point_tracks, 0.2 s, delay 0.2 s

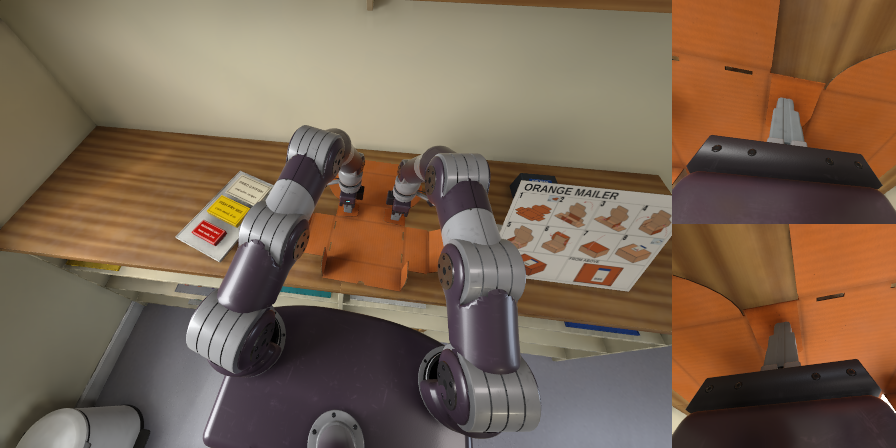R 206 -27 918, 0 52 85, -19 84 -51, 0. L 43 -54 932, 0 53 85, 18 -84 52, 0. Base. Head 12 58. Camera 785, 0 -53 -85
0: (402.3, 193.9, 0.816)
1: (394.9, 212.9, 0.923)
2: (394.5, 217.7, 0.913)
10: (348.8, 185.4, 0.830)
11: (347.7, 205.3, 0.938)
12: (346.8, 209.9, 0.927)
base: (0.000, 0.000, 0.000)
head: (0.207, 1.006)

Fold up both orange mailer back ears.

0: (402.8, 191.7, 0.806)
1: (395.2, 211.2, 0.914)
2: (394.8, 216.0, 0.903)
10: (348.8, 183.5, 0.822)
11: (347.8, 203.8, 0.929)
12: (346.9, 208.4, 0.919)
